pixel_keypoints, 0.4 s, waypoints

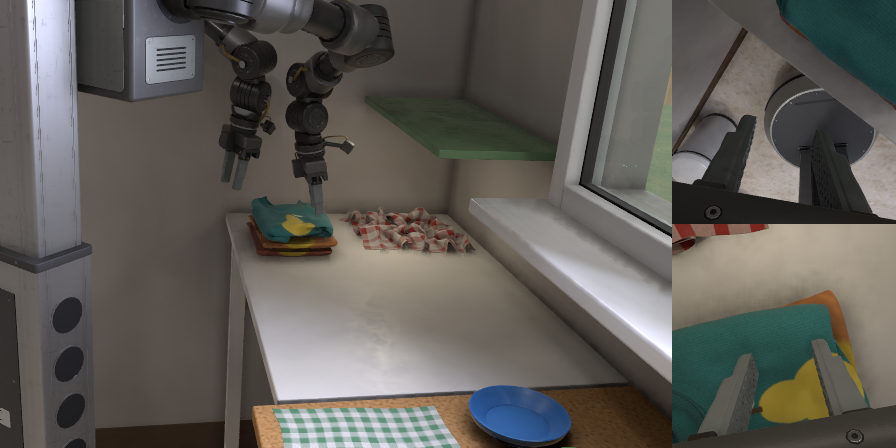R -43 -42 1779, 10 93 36, 20 33 -92, 44. L -242 -100 1802, -24 93 27, 58 37 -73, 44. Base. Camera 1386, 8 -94 -32

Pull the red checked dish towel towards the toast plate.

R489391506500457507506469508 L406360500 B500500500
